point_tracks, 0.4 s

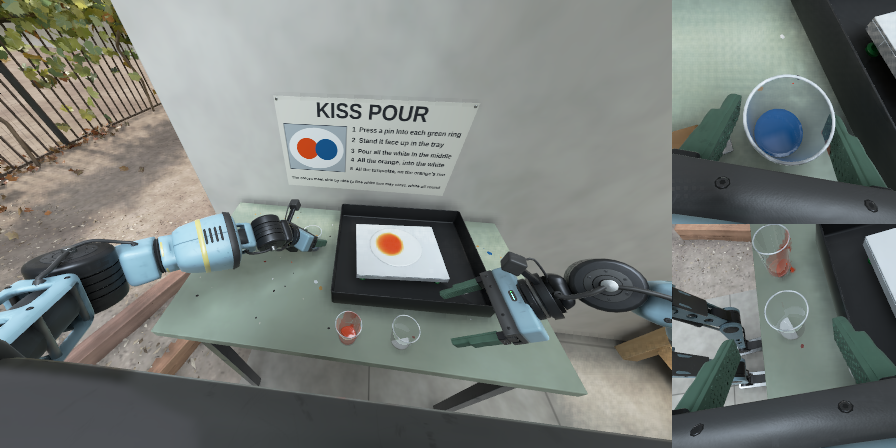R 224 176 428, -71 45 54, 10 -70 71, 82. L -73 43 724, 43 10 90, 81 41 -43, 73. Base. Head 6 44. Camera 580, 0 -72 -69
0: (526.1, 298.6, 0.363)
1: (460.1, 343.9, 0.392)
2: (445.7, 290.8, 0.464)
10: (289.8, 234.1, 0.616)
11: (323.6, 242.7, 0.704)
12: (301.7, 230.1, 0.743)
base: (0.000, 0.000, 0.000)
head: (0.104, 0.768)

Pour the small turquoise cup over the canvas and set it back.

10: (289.8, 234.1, 0.616)
11: (322.9, 242.2, 0.705)
12: (302.4, 230.5, 0.742)
head: (0.106, 0.769)
